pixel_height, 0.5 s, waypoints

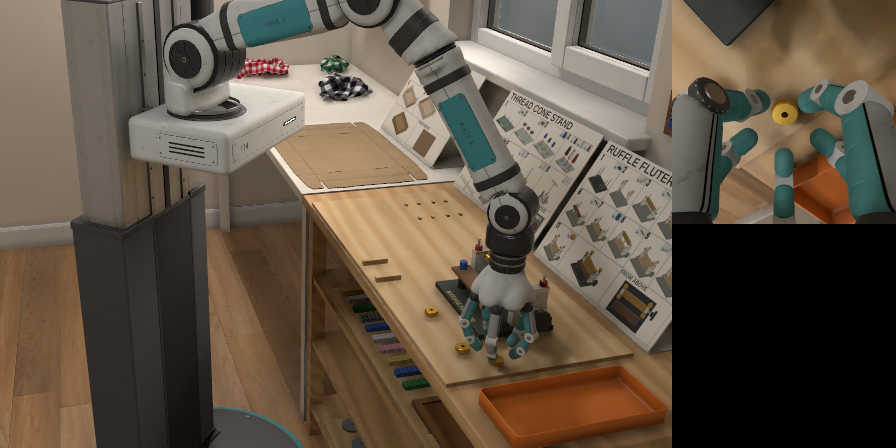R 297 742 1199, 0 100 0, 22 0 -97, 48, tips 0 -32 146, 30 -10 147, 19 26 147, -19 26 147, -30 -10 147. Base. Camera 792, 1 40 92, 100 -3 0

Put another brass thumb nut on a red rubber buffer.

R495354028500500500491t500504500i495502500m497496500r503496500l505502500 B500500500
